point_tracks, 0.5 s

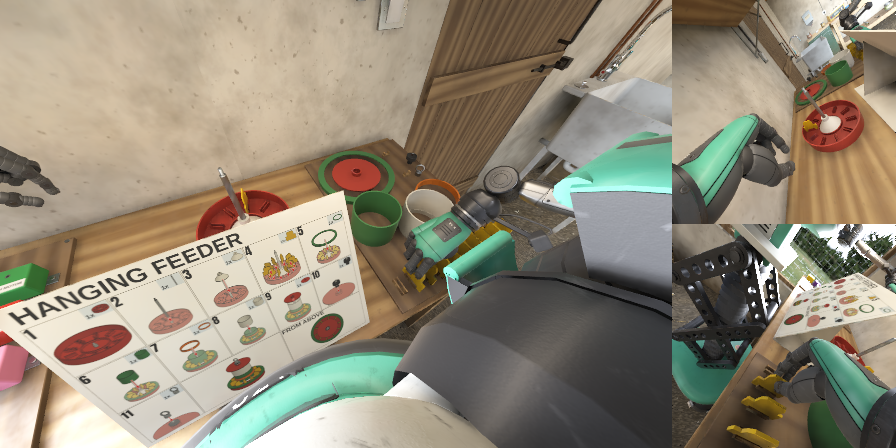R 183 100 492, -12 64 76, -87 30 -39, 1, tips 15 39 125, 24 55 126, 6 54 126, -10 40 66, -21 39 59. L -483 -49 367, 23 39 89, -71 69 -12, 5, tips 15 -33 125, 16 -61 126, 6 -44 75, -10 -40 66, -22 -39 60. Base. Head -31 50. Camera 517, 3 -60 -80
0: (446.2, 236.1, 0.401)
1: (422.4, 267.2, 0.496)
2: (415.6, 270.8, 0.488)
3: (0.015, 0.039, 0.125)
4: (0.024, 0.055, 0.126)
5: (0.006, 0.054, 0.126)
6: (-0.010, 0.040, 0.066)
7: (-0.021, 0.039, 0.059)
10: (-107.6, 140.6, 0.260)
11: (31.7, 198.3, 0.366)
12: (44.9, 188.1, 0.369)
13: (0.015, -0.033, 0.125)
14: (0.016, -0.061, 0.126)
15: (0.006, -0.044, 0.075)
16: (-0.010, -0.040, 0.066)
17: (-0.022, -0.039, 0.060)
base: (0.000, 0.000, 0.000)
head: (-0.549, 0.878)

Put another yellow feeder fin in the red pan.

0: (457.5, 208.4, 0.354)
1: (428.6, 248.5, 0.449)
2: (421.0, 251.6, 0.442)
3: (0.018, 0.062, 0.116)
4: (0.022, 0.044, 0.121)
5: (0.005, 0.045, 0.120)
6: (-0.010, 0.040, 0.061)
7: (-0.020, 0.039, 0.055)
10: (-107.0, 140.2, 0.260)
11: (32.0, 198.2, 0.366)
12: (45.1, 188.1, 0.369)
13: (0.015, -0.033, 0.124)
14: (0.015, -0.062, 0.126)
15: (0.006, -0.044, 0.074)
17: (-0.021, -0.039, 0.060)
